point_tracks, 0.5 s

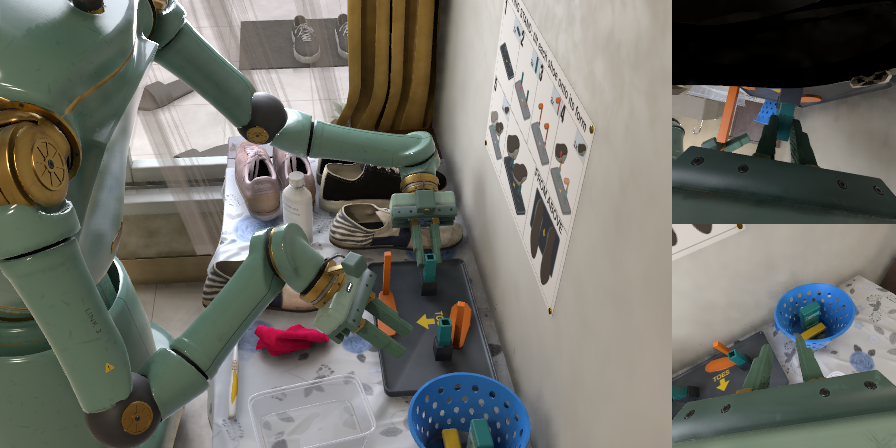R 89 162 1178, 79 58 19, -28 61 -74, 32. L 160 61 1434, 7 90 -43, 100 -5 6, 17. Base. Camera 1028, 0 -77 -63
0: (331.0, 289.3, 1.156)
1: (402.0, 324.5, 1.197)
2: (393.9, 350.9, 1.158)
10: (420.2, 196.8, 1.485)
11: (438.6, 258.1, 1.435)
12: (417.2, 259.2, 1.432)
base: (0.000, 0.000, 0.000)

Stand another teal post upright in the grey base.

0: (331.0, 289.4, 1.156)
1: (402.0, 324.6, 1.197)
2: (393.9, 351.0, 1.158)
10: (419.5, 200.6, 1.489)
11: (433.0, 262.1, 1.438)
12: (421.5, 262.6, 1.437)
